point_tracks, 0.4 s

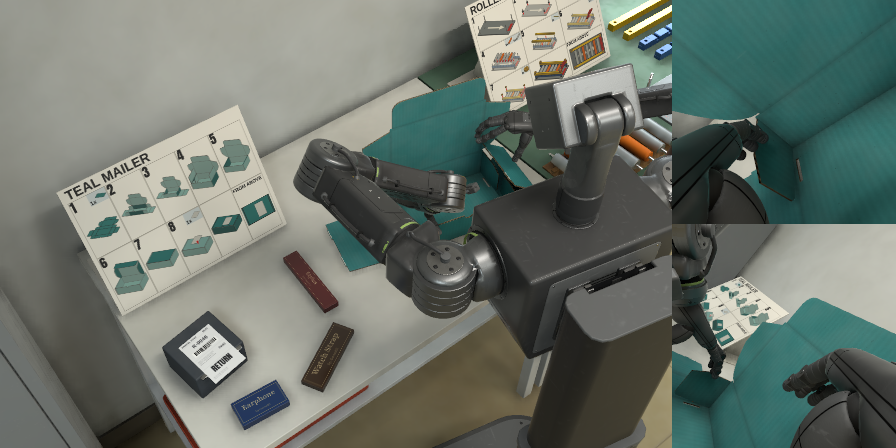R 353 -166 1723, -48 55 68, -86 -43 -27, 81, tips 13 -10 103, 17 86 105, 3 90 105, -11 90 102, -23 85 87. L 180 -19 1747, 3 61 79, 59 63 -51, 81, tips 14 31 89, 18 -110 90, 4 -112 90, -11 -111 87, -26 -106 69. Base. Camera 1391, -5 -65 -76
0: (532.5, 111.5, 1.641)
1: (514.9, 157.2, 1.736)
2: (477.7, 136.3, 1.709)
3: (0.013, -0.010, 0.103)
4: (0.017, 0.086, 0.105)
5: (0.003, 0.090, 0.105)
6: (-0.011, 0.090, 0.102)
7: (-0.023, 0.085, 0.087)
10: (419.2, 178.6, 1.652)
11: (430.9, 228.6, 1.721)
12: (401.8, 200.3, 1.773)
13: (0.014, 0.031, 0.089)
14: (0.018, -0.110, 0.090)
15: (0.004, -0.112, 0.090)
16: (-0.011, -0.111, 0.087)
17: (-0.026, -0.106, 0.069)
base: (0.000, 0.000, 0.000)

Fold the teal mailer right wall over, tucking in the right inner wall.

0: (564.5, 117.0, 1.718)
1: (535.3, 160.5, 1.804)
2: (508.3, 141.9, 1.747)
3: (0.013, -0.011, 0.103)
4: (0.017, 0.089, 0.104)
5: (0.003, 0.089, 0.105)
6: (-0.011, 0.089, 0.103)
7: (-0.024, 0.088, 0.085)
10: (418.8, 179.5, 1.659)
11: (431.0, 229.6, 1.726)
12: (401.9, 201.8, 1.778)
13: (0.015, 0.031, 0.090)
14: (0.018, -0.109, 0.090)
15: (0.005, -0.106, 0.093)
16: (-0.011, -0.111, 0.088)
17: (-0.026, -0.105, 0.070)
